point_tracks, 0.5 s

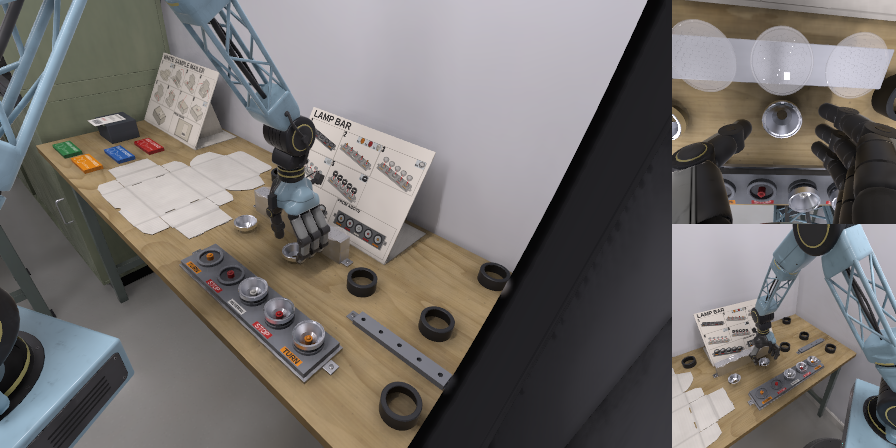R -103 41 935, -3 83 56, 73 40 -55, 87, tips 0 -56 176, 30 54 178, 0 54 178, -30 53 178. Camera 1487, 4 -81 -58
0: (291.4, 197.5, 0.868)
1: (279.2, 230.8, 0.964)
2: (308.4, 249.2, 0.905)
3: (0.000, -0.056, 0.176)
4: (0.030, 0.054, 0.178)
5: (0.000, 0.054, 0.178)
6: (-0.030, 0.053, 0.178)

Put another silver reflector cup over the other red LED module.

0: (292.2, 206.4, 0.885)
1: (282.2, 239.6, 0.977)
2: (306.4, 255.1, 0.927)
3: (0.000, -0.048, 0.176)
4: (0.030, 0.044, 0.178)
5: (0.000, 0.044, 0.178)
6: (-0.030, 0.044, 0.178)
